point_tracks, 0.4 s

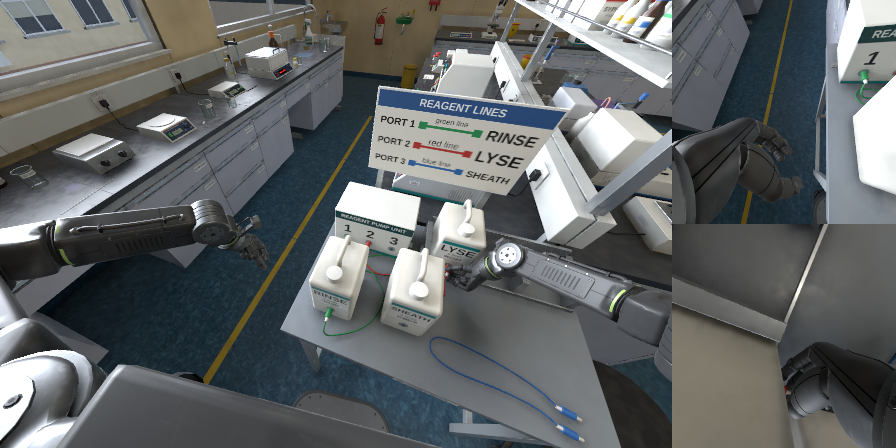R 359 153 714, -69 -6 73, 31 88 37, 7, tips 8 29 104, 20 48 106, 1 48 105, -9 36 47, -18 35 43. L -196 104 609, 40 83 39, 23 32 -92, 28, tips 13 -19 104, 20 -60 105, 5 -60 105, -9 -34 55, -18 -34 49. Base. Camera 688, 0 -66 -75
0: (492.5, 280.2, 0.627)
1: (447.0, 267.5, 0.709)
2: (448.1, 274.2, 0.719)
3: (0.008, 0.029, 0.104)
4: (0.020, 0.048, 0.106)
5: (0.001, 0.048, 0.105)
6: (-0.009, 0.036, 0.047)
7: (-0.018, 0.035, 0.043)
10: (237.6, 224.9, 0.562)
11: (262.4, 265.6, 0.587)
12: (263.4, 257.1, 0.631)
13: (0.013, -0.019, 0.104)
14: (0.020, -0.060, 0.105)
15: (0.005, -0.060, 0.105)
16: (-0.009, -0.034, 0.055)
17: (-0.018, -0.034, 0.049)
base: (0.000, 0.000, 0.000)

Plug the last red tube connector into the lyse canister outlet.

0: (492.2, 275.3, 0.633)
1: (447.2, 263.9, 0.716)
2: (448.0, 268.9, 0.724)
3: (0.017, 0.064, 0.086)
4: (0.016, 0.027, 0.096)
5: (0.005, 0.032, 0.097)
10: (237.7, 224.8, 0.562)
11: (262.4, 265.5, 0.587)
12: (263.5, 257.0, 0.632)
13: (0.013, -0.018, 0.104)
15: (0.005, -0.061, 0.105)
